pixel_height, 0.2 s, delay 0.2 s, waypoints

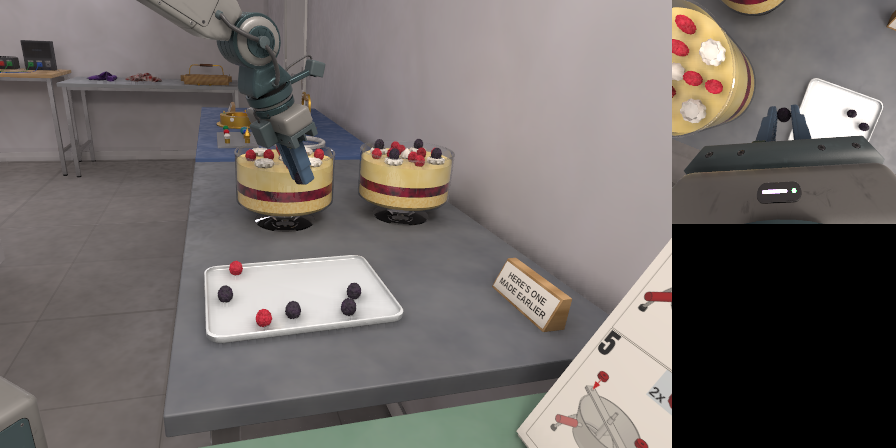R -49 206 749, 32 91 27, 64 0 -77, 20. Base. Camera 360, 2 37 93, 100 -4 0

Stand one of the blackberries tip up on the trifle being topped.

R303137195501486499499 B500500500
